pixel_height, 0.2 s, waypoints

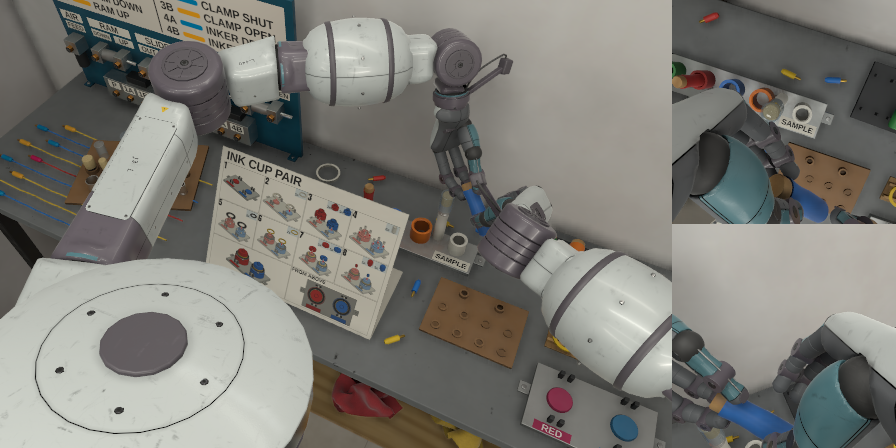R 296 797 634, -26 81 52, 89 -1 45, 43, tips 21 26 154, 34 90 154, 9 90 154. L 263 799 699, 33 56 -76, 28 -83 -49, 20, tips 22 -36 153, 34 -75 154, 9 -77 155. Base. Camera 1059, 0 80 61, 100 -1 0

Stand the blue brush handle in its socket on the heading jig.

R505213271496506500501t500500500i500500500m500500500 L461183259512502504485t501485496i499505498m499510496 B500500500
